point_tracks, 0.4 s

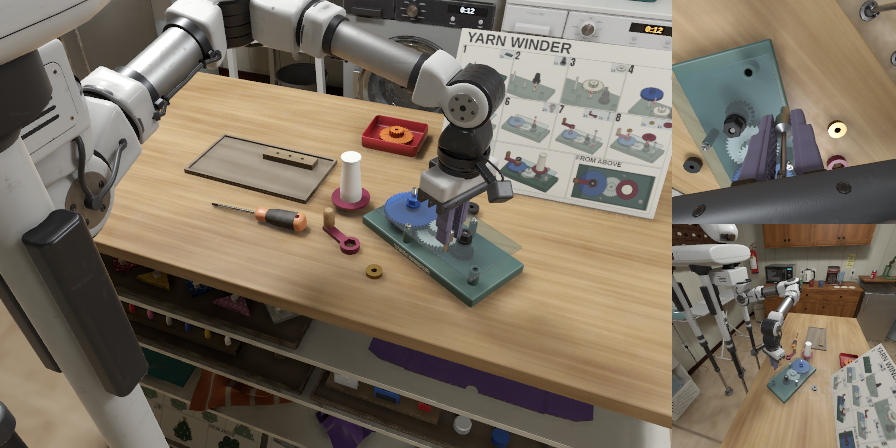R 172 12 808, 0 77 64, -80 39 -46, 15. Base. Camera 1470, -1 -77 -64
0: (459.8, 164.9, 0.731)
1: (456.0, 226.6, 0.816)
2: (440.1, 235.6, 0.800)
base: (0.000, 0.000, 0.000)

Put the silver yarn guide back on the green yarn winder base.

0: (494.5, 179.4, 0.730)
1: (486.3, 240.4, 0.813)
2: (473.9, 248.1, 0.800)
